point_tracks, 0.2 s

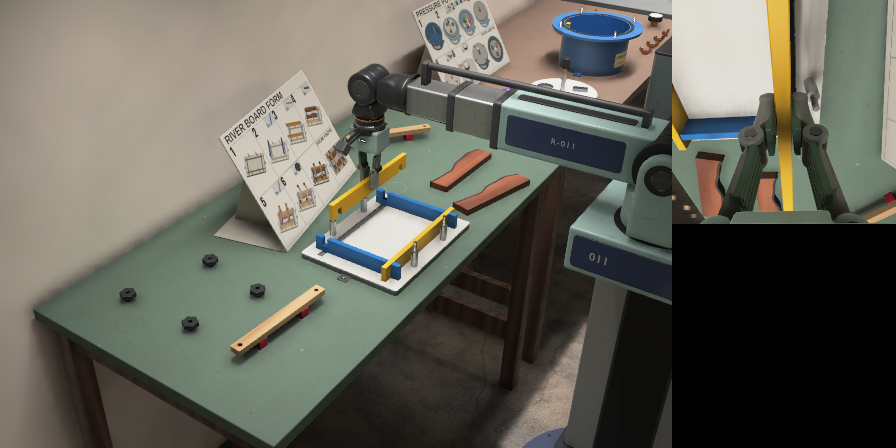R 74 -95 1788, 2 84 54, -80 -31 51, 11. Base. Camera 994, -1 -84 -54
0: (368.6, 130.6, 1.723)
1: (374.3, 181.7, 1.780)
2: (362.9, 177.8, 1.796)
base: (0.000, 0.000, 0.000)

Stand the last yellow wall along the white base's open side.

0: (357.2, 144.5, 1.717)
1: (361.1, 194.7, 1.776)
2: (353.6, 192.1, 1.786)
